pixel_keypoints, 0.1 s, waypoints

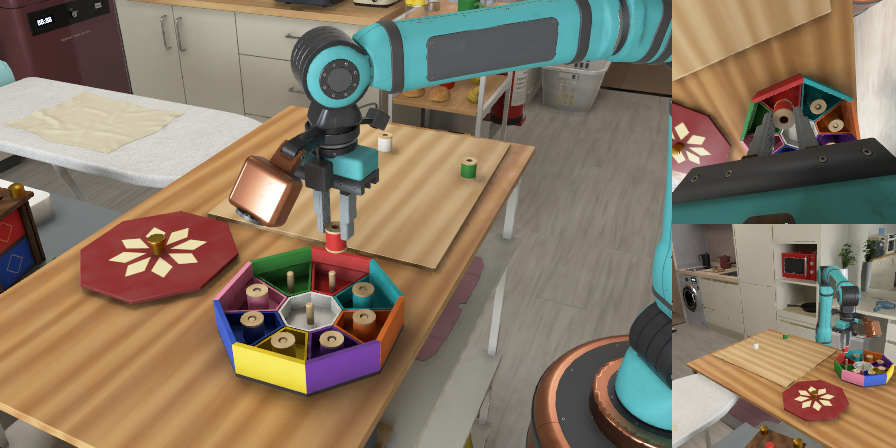R -1 3 901, 3 85 52, 84 26 -47, 27. Base. Camera 579, -2 -86 -52

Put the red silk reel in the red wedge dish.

R491396492488512485500518498 B500501500
